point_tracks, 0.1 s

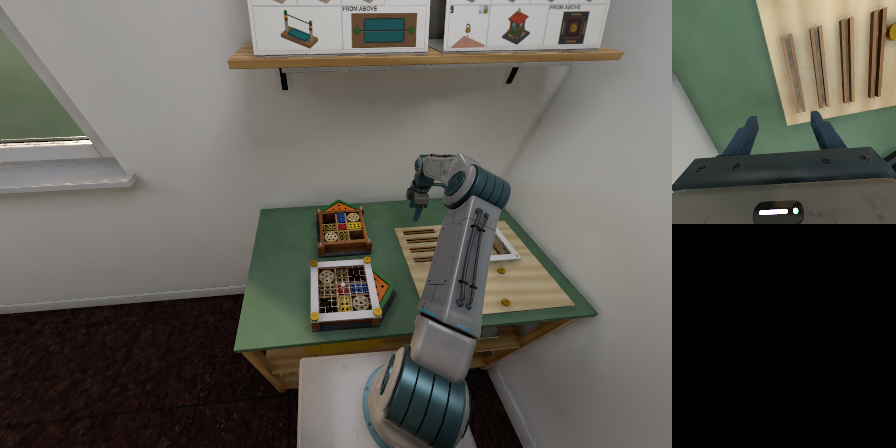R 323 -51 968, 3 68 73, -4 73 -68, 69. Base. Camera 773, 0 -70 -72
0: (419.6, 187.8, 0.880)
1: (411.0, 203.4, 0.998)
2: (414.9, 218.4, 0.938)
base: (0.000, 0.000, 0.000)

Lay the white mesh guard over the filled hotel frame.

0: (435.9, 190.8, 0.871)
1: (425.8, 206.3, 0.989)
2: (430.0, 221.6, 0.928)
